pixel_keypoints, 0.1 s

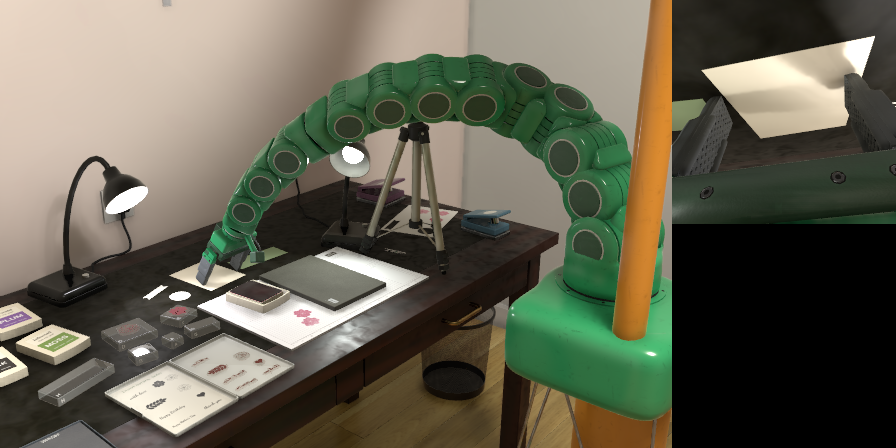R -263 105 1788, -38 72 59, -62 27 -73, 94. Camera 731, -2 -94 -35

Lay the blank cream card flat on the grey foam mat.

R399515501400559500366582503
